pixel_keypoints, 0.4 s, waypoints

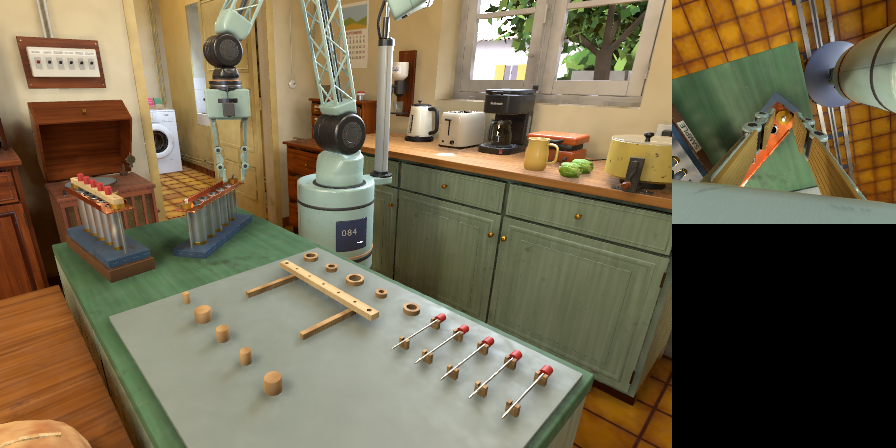R -311 -155 1208, 0 94 34, 95 -10 29, 37. Base. Camera 426, 0 -94 -34

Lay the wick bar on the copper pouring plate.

R396348470388412469410409473 B500500500
